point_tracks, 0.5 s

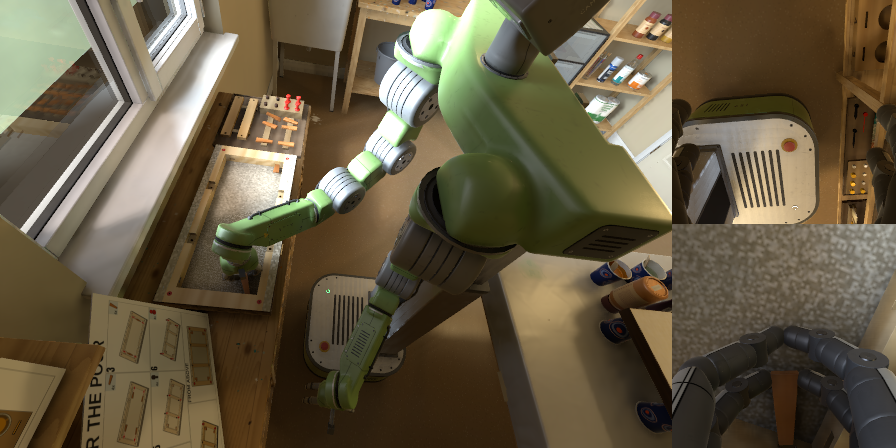R -271 133 877, -21 38 90, 93 -20 30, 0, tips 18 -6 146, 18 7 146, -18 17 146, -18 -17 146. L -20 538 931, -14 56 82, -98 -21 -2, 126, tips 18 74 147, 18 -74 147, -18 -74 147, -18 74 147. Base. Camera 1636, 14 -56 -82
0: (238.1, 257.4, 0.769)
1: (237.9, 269.6, 0.874)
2: (245.0, 267.9, 0.880)
3: (0.018, -0.006, 0.146)
4: (0.018, 0.007, 0.146)
5: (-0.018, 0.017, 0.146)
6: (-0.018, -0.017, 0.146)
10: (333.8, 393.7, 0.833)
11: (305.2, 392.8, 0.929)
12: (351.6, 402.3, 0.933)
13: (0.018, 0.074, 0.147)
14: (0.018, -0.074, 0.147)
15: (-0.018, -0.074, 0.147)
16: (-0.018, 0.074, 0.147)
base: (0.000, 0.000, 0.000)

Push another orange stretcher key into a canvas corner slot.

0: (238.7, 260.5, 0.764)
1: (238.4, 272.4, 0.870)
2: (245.5, 270.6, 0.876)
3: (0.018, -0.003, 0.145)
4: (0.018, 0.003, 0.145)
5: (-0.018, 0.013, 0.145)
6: (-0.018, -0.011, 0.145)
10: (333.7, 393.8, 0.833)
11: (305.1, 392.9, 0.929)
12: (351.5, 402.3, 0.933)
